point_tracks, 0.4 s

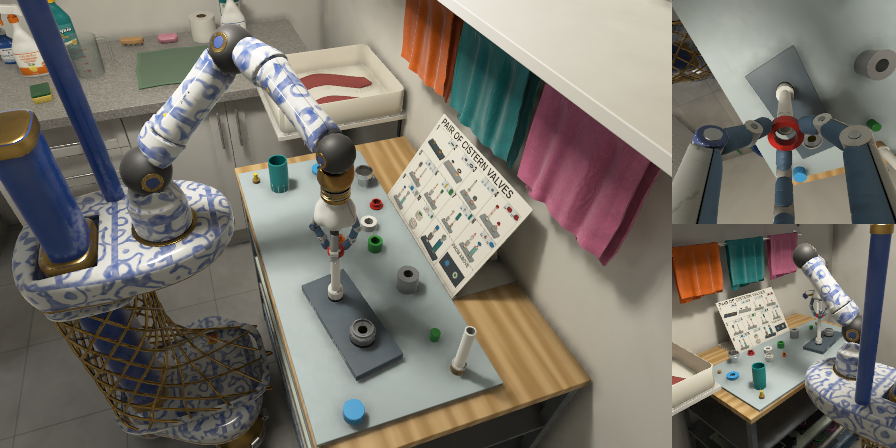R -2 53 1052, -1 73 69, 84 37 -39, 30, tips 0 -22 146, 22 12 146, -20 12 146. Base. Camera 1815, 0 -72 -70
0: (334.5, 206.2, 0.970)
1: (324.5, 242.7, 1.062)
2: (343.9, 251.8, 1.043)
3: (0.000, -0.022, 0.146)
4: (0.022, 0.012, 0.146)
5: (-0.020, 0.012, 0.146)
base: (0.000, 0.000, 0.000)

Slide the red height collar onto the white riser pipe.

0: (334.6, 209.8, 0.976)
1: (327.4, 247.0, 1.066)
2: (341.1, 253.4, 1.052)
3: (0.000, -0.013, 0.142)
4: (0.008, 0.005, 0.140)
5: (-0.007, 0.005, 0.141)
